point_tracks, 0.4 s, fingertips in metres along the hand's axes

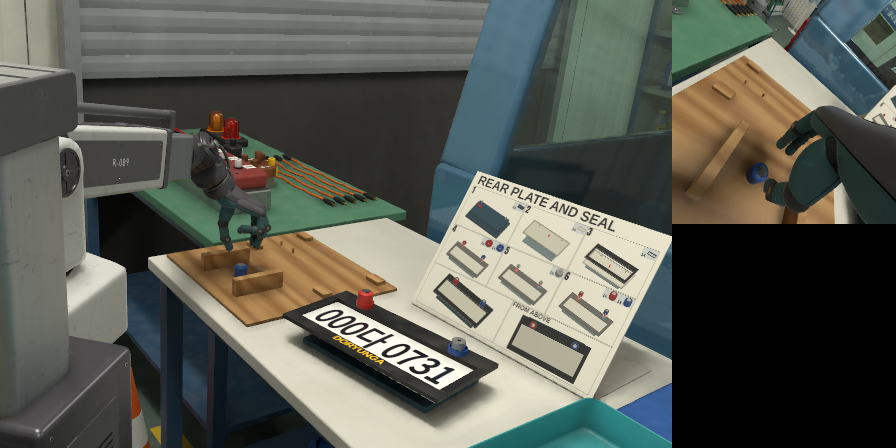R -193 38 1515, -8 94 33, 85 -11 52, 41, tips 15 19 122, 23 75 123, 6 76 123, -9 32 78, -18 32 70. Base. Camera 1444, 8 -94 -34
0: (243.5, 186.0, 1.475)
1: (227.9, 243.4, 1.499)
2: (254.9, 239.7, 1.531)
3 thumb: (0.015, 0.019, 0.122)
4 index: (0.023, 0.075, 0.123)
5 middle: (0.006, 0.076, 0.123)
6 ring: (-0.009, 0.032, 0.078)
7 little: (-0.018, 0.032, 0.070)
base: (0.000, 0.000, 0.000)

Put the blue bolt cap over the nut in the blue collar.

0: (243.1, 192.1, 1.479)
1: (227.3, 249.2, 1.504)
2: (254.2, 245.4, 1.535)
7 little: (-0.018, 0.032, 0.071)
